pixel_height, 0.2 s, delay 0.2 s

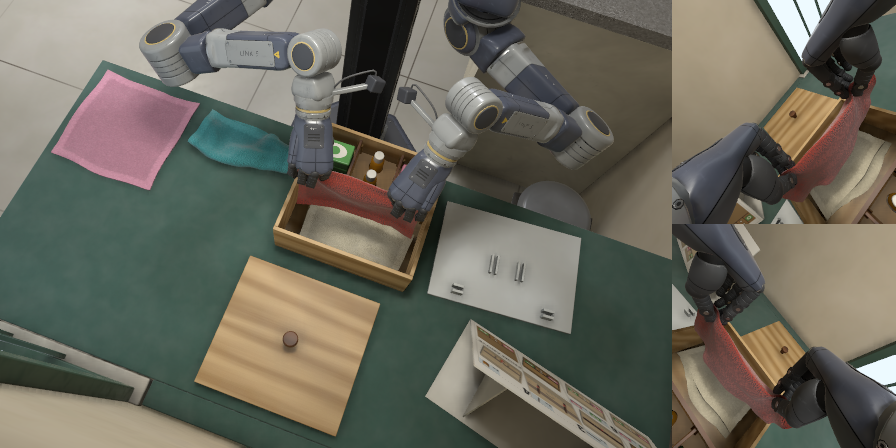R 27 895 439, 0 100 -1, 1 -1 -100, 0, tips 15 31 124, 21 47 124, 3 46 125, -13 47 122, -28 49 109. L 176 897 387, 0 100 -1, 63 1 78, 1, tips 16 -31 124, 23 -47 124, 5 -47 126, -13 -47 122, -27 -49 109. Base. Camera 1130, 6 93 36, 100 -7 0

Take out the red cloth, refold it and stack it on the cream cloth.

R324177222501500499499t503526491i498486493m502494496l500500500 L403204222502500499499t502475491i496513494m500508496l500500500 B500500500
